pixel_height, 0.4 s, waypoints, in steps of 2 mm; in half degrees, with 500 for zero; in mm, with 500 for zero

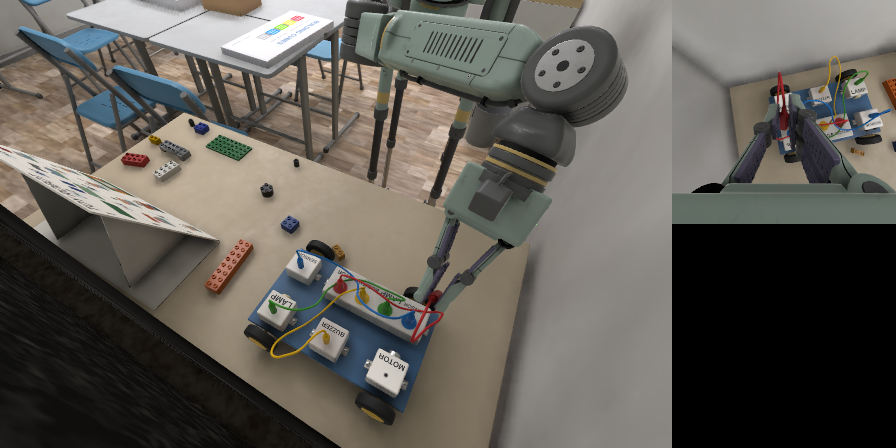R 121 340 163, -39 80 -46, -74 2 67, 11. Camera 1357, 0 79 61, 100 0 0

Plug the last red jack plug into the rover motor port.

R390363464482494517498
